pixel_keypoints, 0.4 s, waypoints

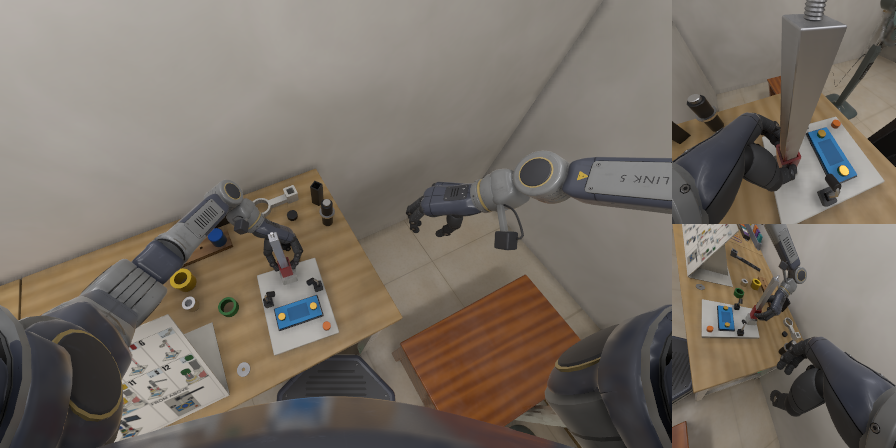R 196 10 630, 0 49 87, -93 -32 18, 32, tips 15 23 124, 24 70 125, 6 70 125, -10 40 66, -21 39 59. L -138 110 802, 6 91 42, -94 19 -27, 26, tips 16 -27 124, 24 -68 125, 7 -68 125, -10 -43 56, -22 -42 51. Base. Head 0 60. Camera 855, 0 -49 -87

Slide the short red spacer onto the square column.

R609457500604513499578499500t500500500r500501499l501500499 L443502510443563512454559507t502482495i499509498m500509497r500500500l501500500 B500500500 E500500
